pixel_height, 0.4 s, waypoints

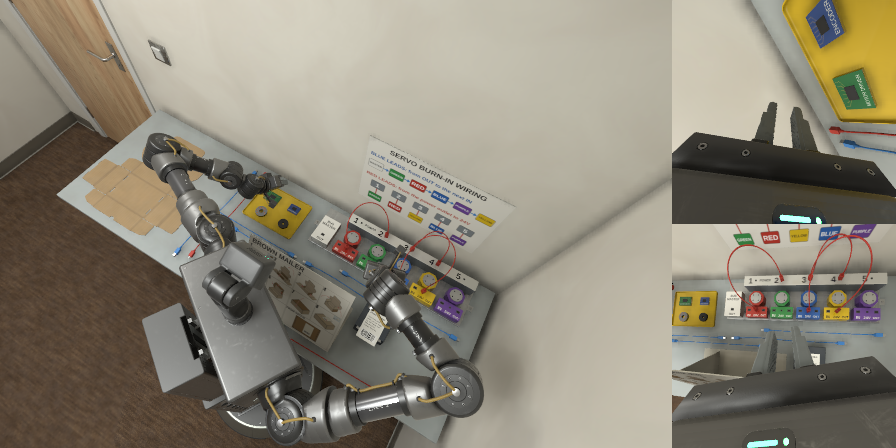R 212 1024 412, 17 82 55, 96 0 -29, 21. L -143 1269 876, 48 68 56, -82 57 2, 21. Base. Camera 1404, 6 88 48, 100 -6 0

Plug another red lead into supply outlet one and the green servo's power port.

R382267382499500500500 L258176097546535543500 B500500499
